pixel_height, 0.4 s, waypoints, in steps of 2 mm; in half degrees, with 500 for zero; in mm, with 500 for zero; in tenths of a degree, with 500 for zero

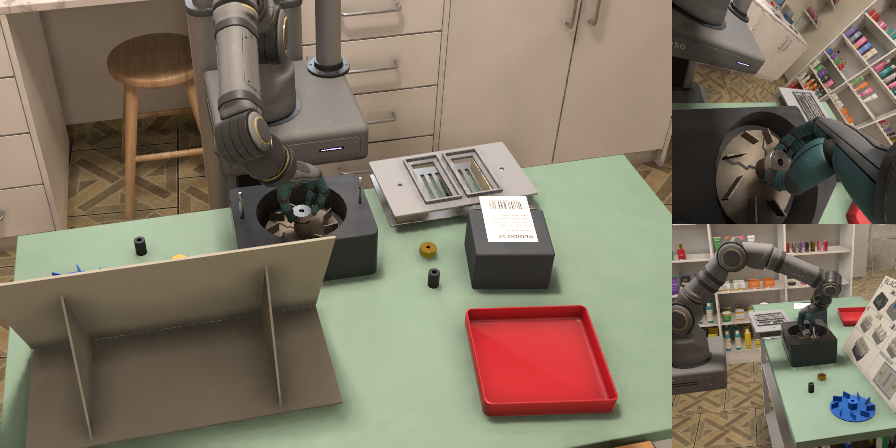R -58 885 1104, 0 100 -2, 78 1 63, 25, tips 13 20 104, 20 57 105, 5 57 105. Base. Camera 1748, 0 64 77, 100 0 0

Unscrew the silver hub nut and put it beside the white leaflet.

R301210432501447500485t501522493i498487496m500490496 B500500500
